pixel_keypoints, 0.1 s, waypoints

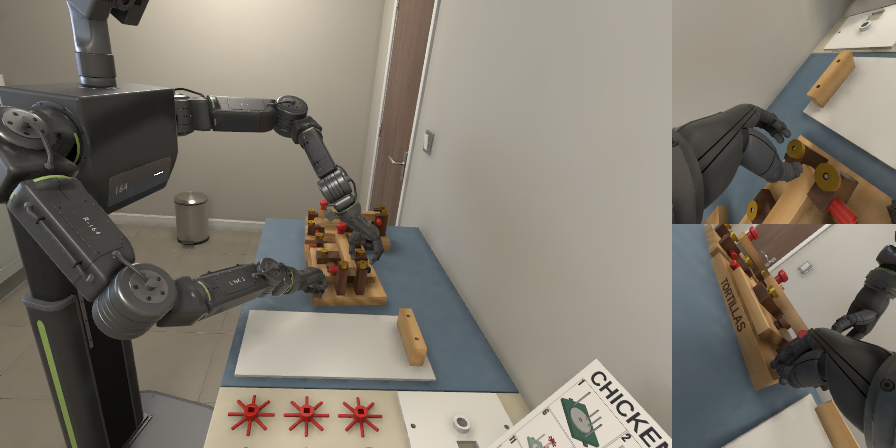R -46 183 987, 38 74 56, 57 -66 49, 0, tips 15 46 100, 24 49 107, 4 35 101, -8 36 47, -18 35 43. L 71 88 987, -10 91 40, -97 -17 14, 37, tips 13 -15 104, 20 -64 106, 6 -64 105, -9 -34 56, -18 -33 50. Base. Camera 1469, 10 -91 -41

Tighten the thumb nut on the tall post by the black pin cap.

R463563509479615505483606506t498493503i495490497m501504503r500501498l500499500 L534485493515545494540552493t500500500i500499500r500500500l500500500 B500500501
